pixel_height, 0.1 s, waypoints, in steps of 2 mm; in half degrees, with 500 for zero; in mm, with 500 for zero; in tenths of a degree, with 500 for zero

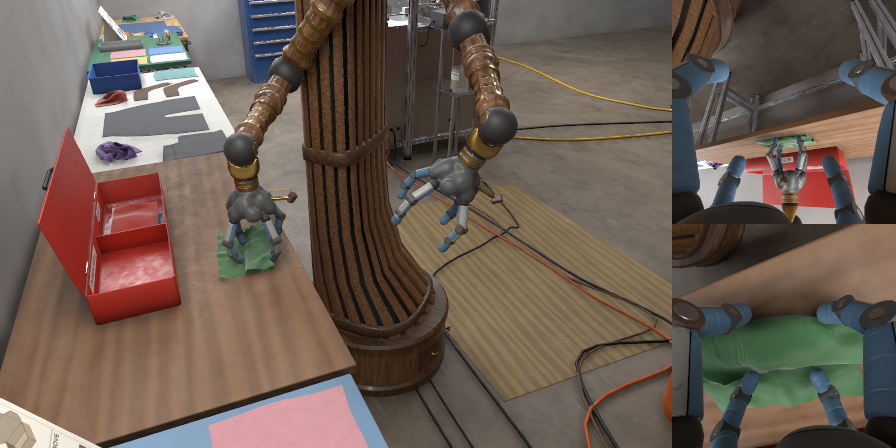R -234 728 1126, 3 100 1, -70 3 -71, 104, tips 0 -62 179, 62 0 180, 1 62 179, -64 4 179. L 192 616 1058, -51 86 10, 45 37 -81, 160, tips 0 89 179, 90 0 179, 0 -90 179, -90 0 179. Base. Camera 1599, -2 51 86, 100 3 0

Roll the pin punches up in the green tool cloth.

R258247433499513497501t500499500i500501499m498502500r496495501 L422218492500500500499t500501500i501500499m500500500r500500499 B500500500
